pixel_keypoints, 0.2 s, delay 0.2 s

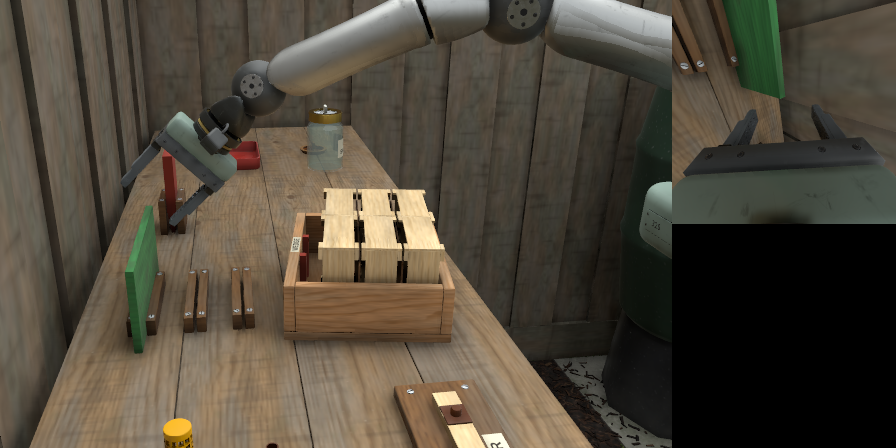R -267 -38 963, -71 68 18, -69 -63 -36, 78. Camera 437, 1 -93 -37

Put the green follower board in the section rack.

R359389515328503510276438509
